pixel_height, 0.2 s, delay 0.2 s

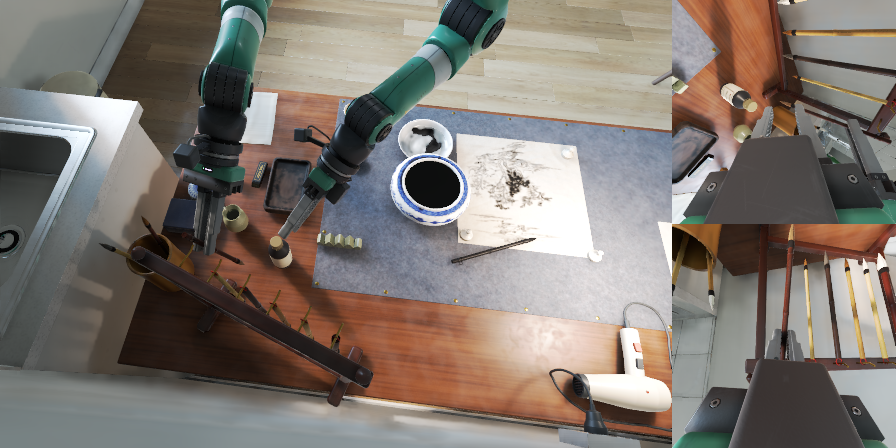R -204 562 209, -22 64 -74, 93 -9 -36, 8. L -75 634 271, -55 68 -48, -35 -71 -61, 32. Base. Camera 868, 1 91 40, 100 -1 0

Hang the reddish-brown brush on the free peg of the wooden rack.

R197256299494500503492 L290227234500500500500
